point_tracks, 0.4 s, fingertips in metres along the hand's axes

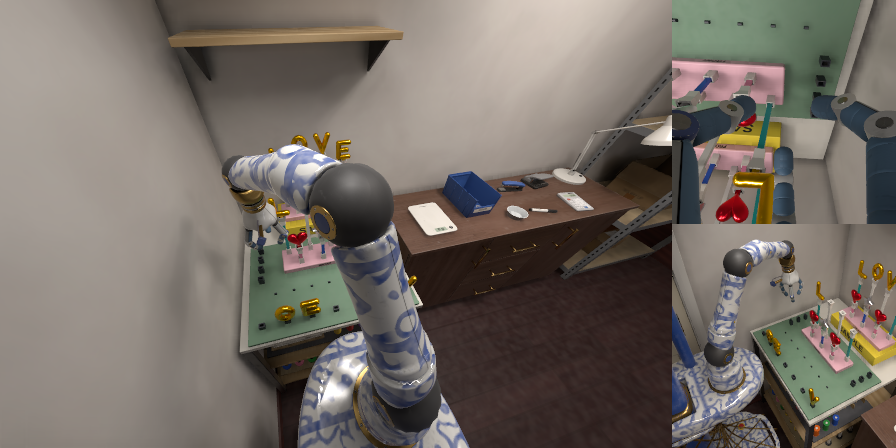R -203 44 681, 0 61 79, -97 -18 14, 52, tips 0 -34 147, 29 17 147, -30 17 147. Base. Head -14 45. Camera 813, 0 -71 -71
0: (257.0, 211.7, 0.585)
1: (279.2, 239.6, 0.675)
2: (257.1, 235.1, 0.686)
3 thumb: (0.000, -0.034, 0.147)
4 index: (0.029, 0.017, 0.147)
5 middle: (-0.030, 0.017, 0.147)
base: (0.000, 0.000, 0.000)
head: (-0.245, 0.787)

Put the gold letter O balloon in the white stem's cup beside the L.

0: (259.4, 250.2, 0.575)
1: (279.5, 277.4, 0.657)
2: (260.5, 266.8, 0.679)
3 thumb: (0.000, -0.035, 0.147)
4 index: (0.030, 0.017, 0.146)
5 middle: (-0.029, 0.017, 0.147)
